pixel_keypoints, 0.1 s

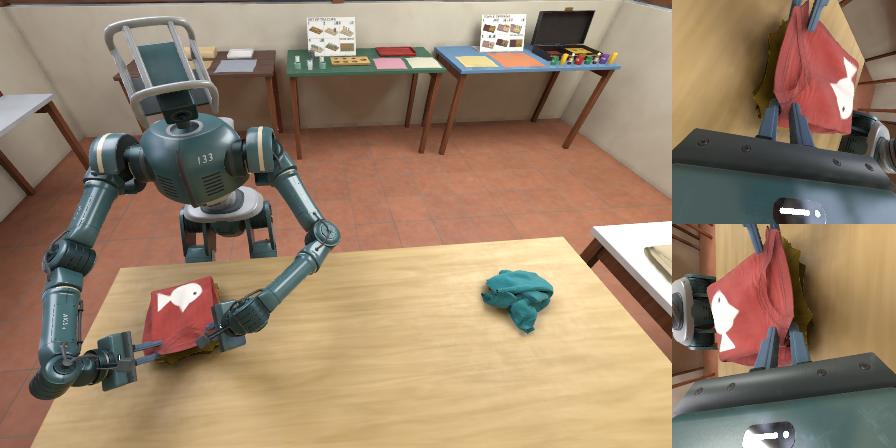R -451 316 777, 39 12 91, 31 91 -26, 16. L -326 285 810, -68 40 62, -32 -92 25, 16. Base. Camera 842, 1 -72 -70

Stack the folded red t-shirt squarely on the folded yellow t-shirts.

R269709489319678492321704487 L398649492375652493378677489 B500500500
